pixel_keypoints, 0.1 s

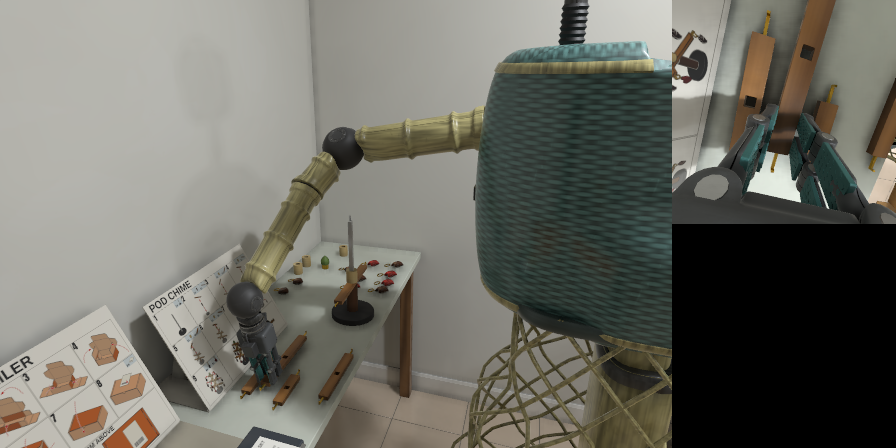R -175 384 1238, 18 88 44, 92 0 -39, 25. Base. Camera 803, -4 -94 -33

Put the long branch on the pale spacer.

R423634500431688497438690506 B500500500
